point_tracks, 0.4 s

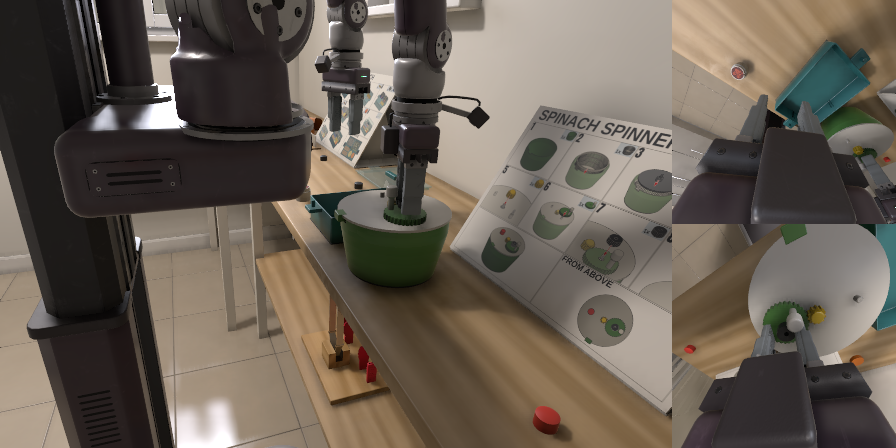R 112 -34 667, -2 92 39, -7 -39 92, 32. L 19 -210 938, -2 92 39, 74 27 -62, 45. Base. Camera 364, 2 -92 -39
0: (414.1, 122.1, 0.620)
1: (411.1, 206.7, 0.643)
2: (403.7, 195.1, 0.690)
10: (345.1, 67.5, 0.891)
11: (355.2, 128.2, 0.918)
12: (332.7, 124.2, 0.958)
base: (0.000, 0.000, 0.000)

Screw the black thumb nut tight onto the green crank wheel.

0: (414.0, 122.7, 0.620)
1: (408.0, 203.4, 0.658)
2: (406.4, 198.9, 0.677)
10: (345.1, 67.5, 0.891)
11: (355.2, 128.2, 0.918)
12: (332.7, 124.1, 0.958)
